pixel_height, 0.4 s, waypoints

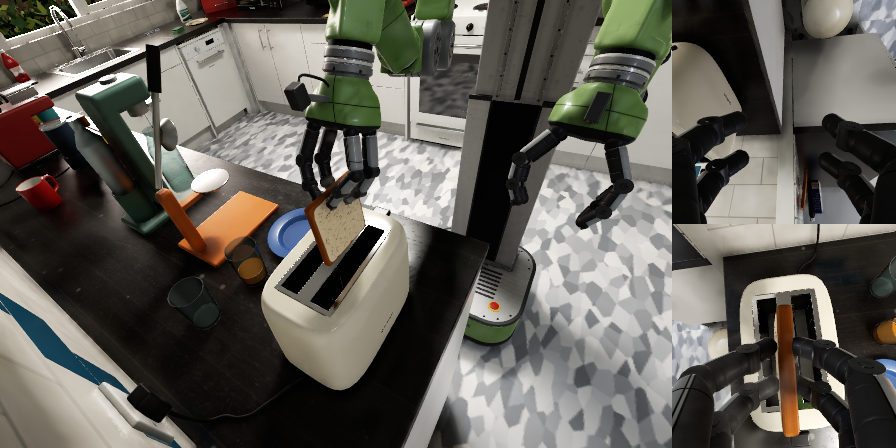R -47 284 344, -25 89 -39, -78 5 62, 9, tips 18 -13 146, 18 12 146, -18 12 146, -18 -11 146. L 239 328 322, -38 82 -42, 75 0 -66, 61, tips 18 38 147, 18 -38 146, -18 -38 147, -18 39 146. Camera 587, -11 70 71, 99 15 0

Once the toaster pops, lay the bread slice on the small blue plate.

R301161299476542488497t500501499i500499500m500498499r500502499 L550204259500500500499t500500500i500500500m500500500r500500500
